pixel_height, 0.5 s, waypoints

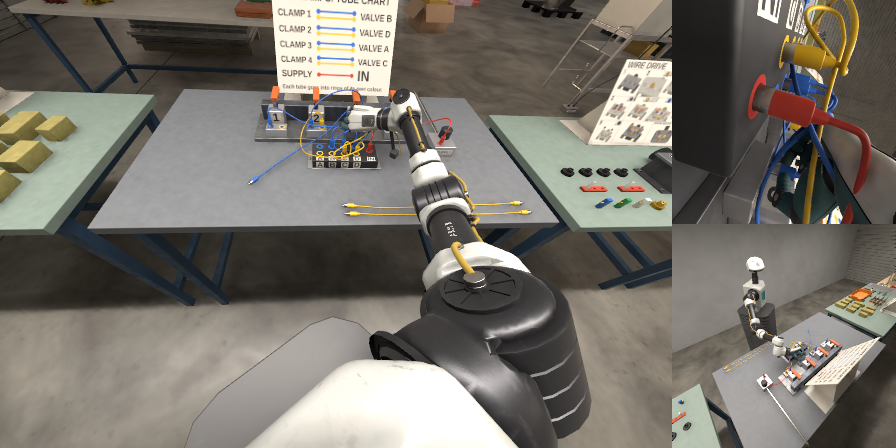R 74 441 753, -30 43 85, -95 -5 -31, 1, tips 16 35 106, 18 56 108, 7 45 63, -10 44 55, -22 42 51. Base. Camera 503, 5 82 57, 100 -6 0

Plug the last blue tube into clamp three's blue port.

R342121065501500500499t504519488i504482487m500500500r500500500l500500500 B500500500
